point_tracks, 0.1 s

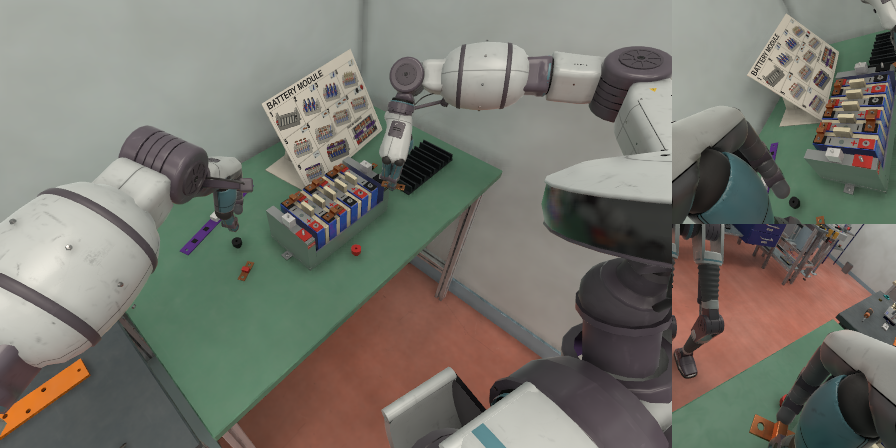R 151 -115 1012, 1 66 75, -38 69 -61, 4, tips 21 42 153, 24 76 155, 9 55 79. L -195 -18 743, 1 66 75, -1 75 -66, 10, tips 22 -37 153, 23 -80 155, 8 -55 93. Base. Camera 850, -2 -66 -75
0: (397.8, 141.3, 0.922)
1: (394.1, 176.2, 1.019)
2: (391.4, 181.9, 1.004)
3: (0.021, 0.042, 0.153)
4: (0.024, 0.076, 0.155)
5: (0.009, 0.055, 0.079)
10: (218.3, 165.8, 0.652)
11: (232.0, 219.7, 0.733)
12: (234.8, 208.1, 0.753)
13: (0.022, -0.037, 0.153)
14: (0.023, -0.080, 0.155)
15: (0.008, -0.055, 0.093)
base: (0.000, 0.000, 0.000)

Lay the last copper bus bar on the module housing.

0: (387.5, 141.8, 0.918)
1: (384.1, 177.1, 1.014)
2: (383.6, 182.2, 1.001)
3: (0.023, 0.057, 0.149)
4: (0.026, 0.061, 0.150)
10: (218.4, 166.2, 0.653)
11: (232.1, 220.0, 0.733)
12: (235.0, 208.4, 0.753)
